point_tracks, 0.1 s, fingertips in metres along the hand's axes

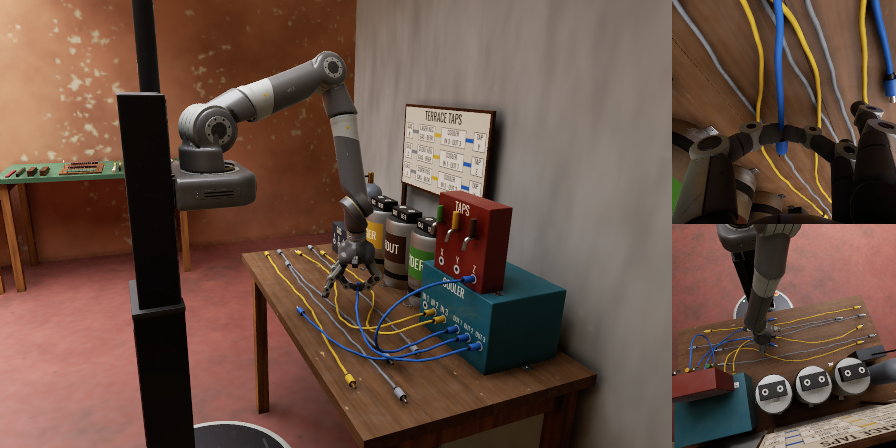R 66 205 1514, 2 92 39, -99 -3 14, 0, tips 0 -14 158, 30 96 176, 0 8 160, -30 95 176. Base. Camera 696, 2 -96 -28
0: (355.7, 254.0, 1.468)
1: (359.2, 288.3, 1.513)
2: (352.9, 288.0, 1.515)
3 thumb: (0.000, -0.014, 0.158)
4 index: (0.030, 0.096, 0.176)
5 middle: (0.000, 0.008, 0.160)
6 ring: (-0.030, 0.095, 0.176)
base: (0.000, 0.000, 0.000)

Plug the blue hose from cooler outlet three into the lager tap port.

0: (355.6, 251.2, 1.465)
1: (361.4, 287.1, 1.498)
2: (355.1, 287.0, 1.503)
3 thumb: (0.000, -0.002, 0.151)
4 index: (0.030, 0.095, 0.176)
5 middle: (0.000, -0.011, 0.148)
